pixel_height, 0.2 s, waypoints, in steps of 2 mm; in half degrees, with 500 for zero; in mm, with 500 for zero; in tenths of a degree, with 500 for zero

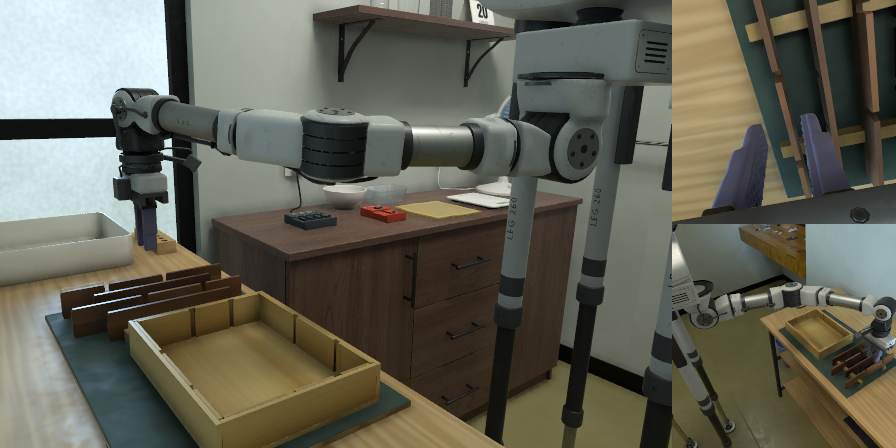R -323 247 872, 0 100 0, 59 0 -80, 26. Base. Camera 1166, 0 23 97, 100 -2 0

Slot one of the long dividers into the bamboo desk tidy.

R146245455500500500500
